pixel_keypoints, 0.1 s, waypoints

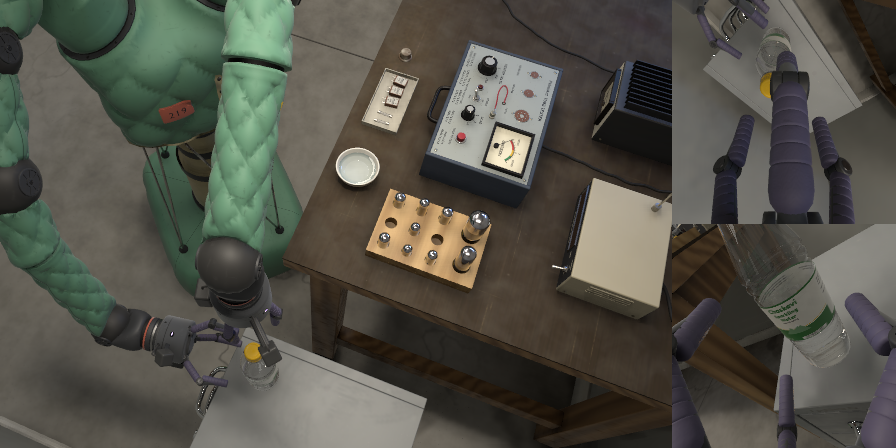R -189 245 1099, 97 22 0, -20 89 -42, 102. L -137 151 922, -3 43 90, 56 -74 37, 65. Camera 1817, 3 -43 -90

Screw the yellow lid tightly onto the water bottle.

R311659488383634488363729486 L407546490432557492398620492
